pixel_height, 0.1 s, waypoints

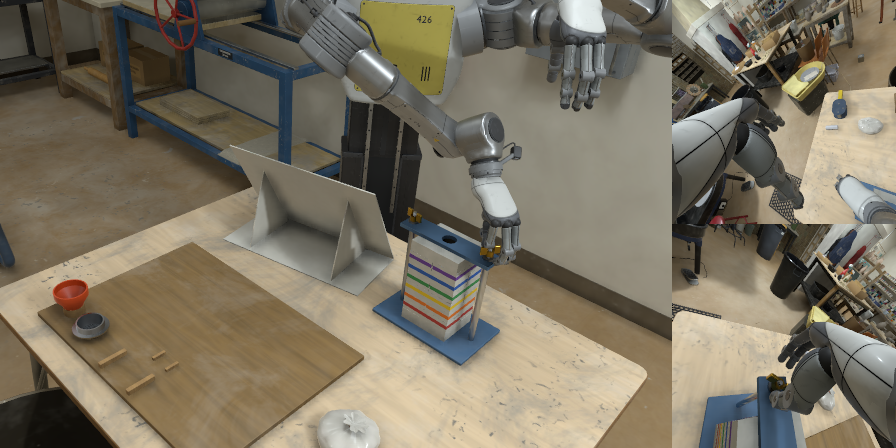R 357 694 1056, 0 100 0, 27 0 -96, 46, tips 13 19 133, 25 82 135, 6 80 135, -11 44 70. L 383 333 998, 0 100 0, -2 0 100, 104, tips 9 10 133, 25 -112 135, 6 -113 135, -11 -113 131. Base. Camera 953, 3 52 85, 100 -6 0

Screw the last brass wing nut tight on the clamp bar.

R494249259501499500497t500502500i500499500m500500500r500500500 L558086620500500500500 B500500500
